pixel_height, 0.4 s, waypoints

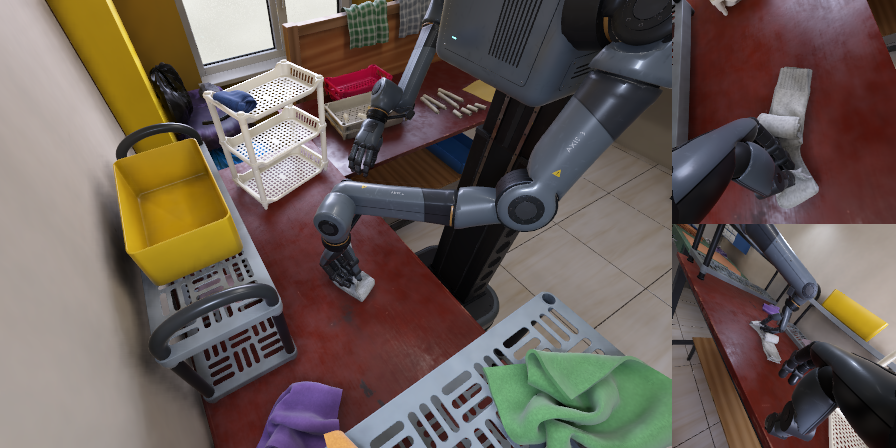R 77 642 792, -12 97 -22, -46 -25 -85, 52, tips 17 13 123, 27 81 125, 6 81 124, -16 81 121. L 25 716 453, 53 78 -34, 65 -63 -43, 0, tips 16 -36 124, 24 -52 125, 6 -52 125, -13 -50 121. Base. Camera 743, -2 75 66, 100 3 0

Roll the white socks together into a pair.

R367166101500500500501t500500500i501500499m500499500r500500500 L352275025517499525537t501516500i502479500m500478499r498478499 B500500500
